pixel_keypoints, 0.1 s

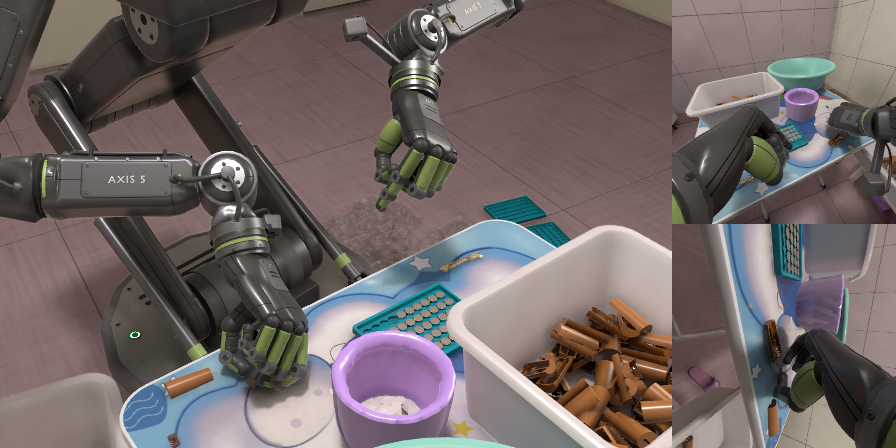R -93 175 817, -35 94 -3, 87 31 -38, 5, tips 17 32 106, 18 61 108, 6 43 74, -10 41 64, -22 40 58. L 58 -27 897, -42 90 13, -48 -34 81, 0, tips 21 -44 81, 18 -48 125, 6 -44 75, -10 -40 66, -22 -39 60. Camera 624, 0 -81 -59

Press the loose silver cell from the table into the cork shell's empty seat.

R451585499402731500424747498t500500500i500500500m501500501r500499501l500499501 L591327500543461500552468500t500500500i500500500m500500500r500500500l500500501
